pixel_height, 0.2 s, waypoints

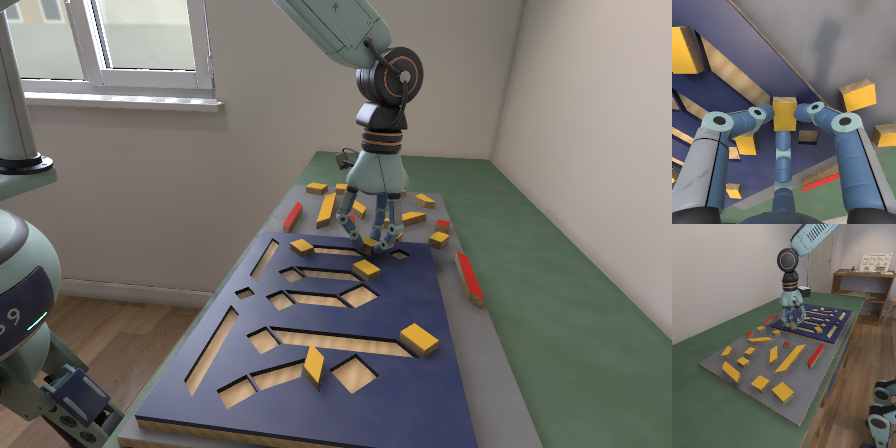R 64 275 521, -4 100 -5, 99 5 13, 23, tips 0 -20 146, 17 10 146, -17 9 146. Base. Camera 324, 1 43 90, 100 -2 0

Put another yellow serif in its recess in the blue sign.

R370241047507500498485t500504499i496497498m503500499 B500500500
